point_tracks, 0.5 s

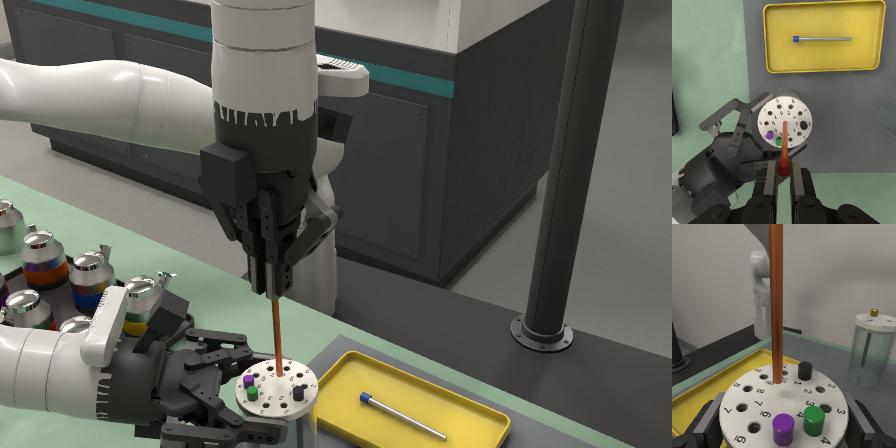R -59 158 682, 99 14 10, 1 51 -86, 74. L -54 35 609, -2 87 50, 81 30 -49, 9. Camera 1431, 0 -86 -51
0: (137.3, 380.3, 0.670)
1: (273.3, 361.4, 0.722)
2: (267.1, 434.6, 0.642)
10: (265.4, 128.8, 0.549)
11: (282.6, 271.8, 0.602)
12: (255.5, 260.1, 0.616)

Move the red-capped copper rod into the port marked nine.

0: (137.7, 381.7, 0.672)
1: (272.8, 369.5, 0.716)
2: (267.8, 428.2, 0.651)
10: (280.9, 127.8, 0.556)
11: (292.5, 267.6, 0.611)
12: (273.3, 259.5, 0.621)
